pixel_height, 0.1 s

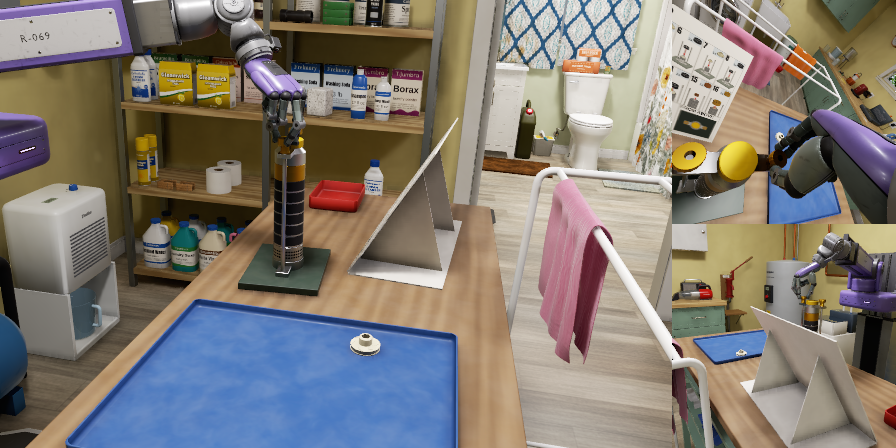R -80 218 1036, -1 100 0, 79 1 -61, 19, tips 15 30 121, 24 65 123, 6 63 122, -8 28 68, -17 30 59. Base. Camera 503, 2 34 94, 100 -5 0

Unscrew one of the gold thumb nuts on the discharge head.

R284136285501443499485t502513496i499490498m500495498r500500497l500501499 B500500500
